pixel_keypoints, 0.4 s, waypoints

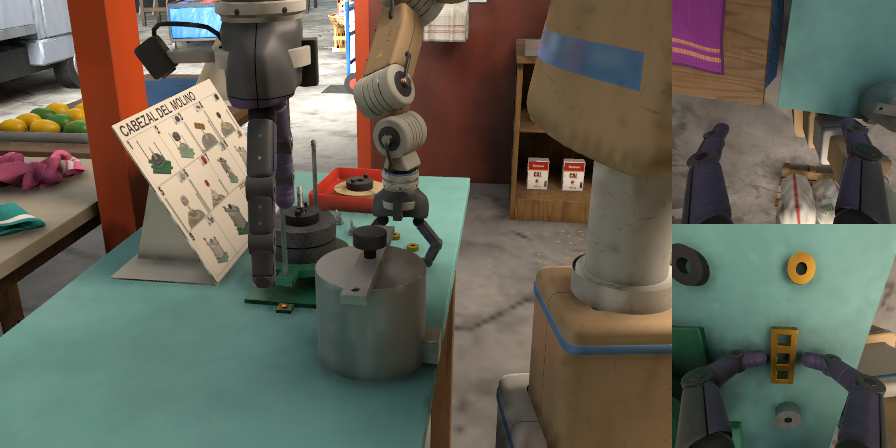R 110 76 1258, 4 93 36, 98 4 -21, 36, tips 0 -26 130, 0 26 130. L -45 0 545, 3 93 36, 3 -36 93, 126, tips 0 75 146, 0 -74 147. Base. Camera 522, -3 -93 -36

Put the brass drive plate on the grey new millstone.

R563466500550565499577567501t500506500i500495500 L428254500 B500500500
